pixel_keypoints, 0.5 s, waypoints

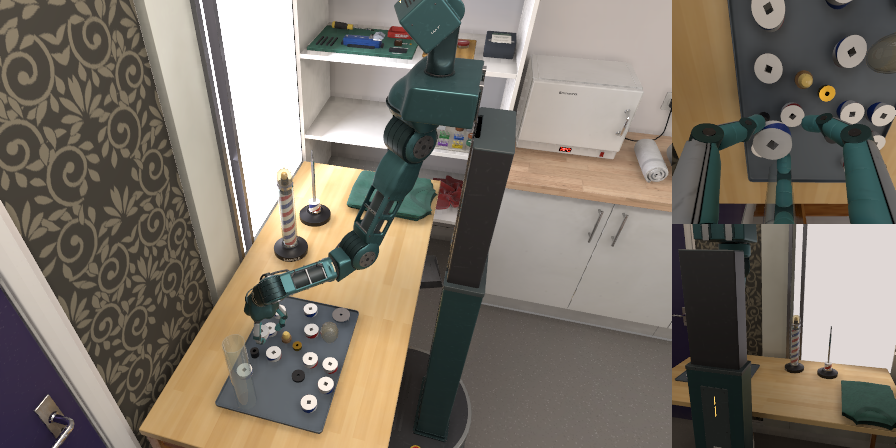R -208 317 1438, 3 76 64, 73 42 -54, 51, tips 0 -34 152, 28 16 152, -30 18 152. Base. Camera 1271, -1 -77 -64

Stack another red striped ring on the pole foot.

R419550518420584516429600519t500504499i498498499m505497498 B500500500
